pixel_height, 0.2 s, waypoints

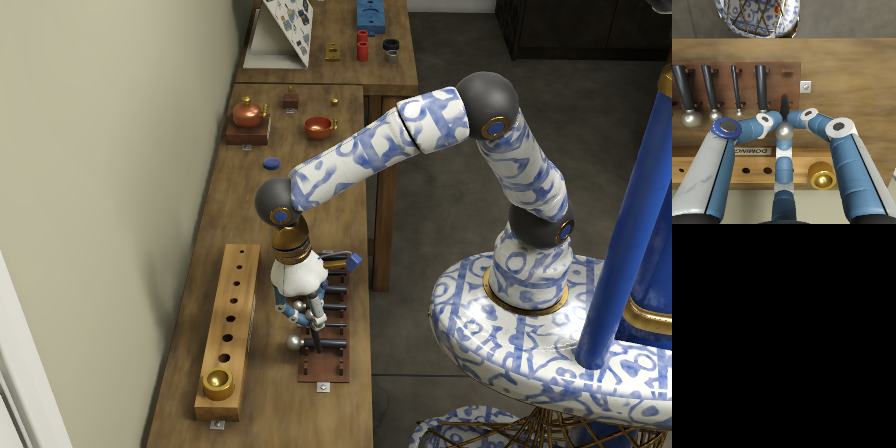R -34 927 880, 18 98 0, -50 9 -86, 7, tips 0 -11 145, 10 6 145, -10 6 145. Base. Camera 1060, 1 63 77, 100 -1 0

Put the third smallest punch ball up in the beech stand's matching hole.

R300294153500500507493t500503499i495497497m505497498 B500500500
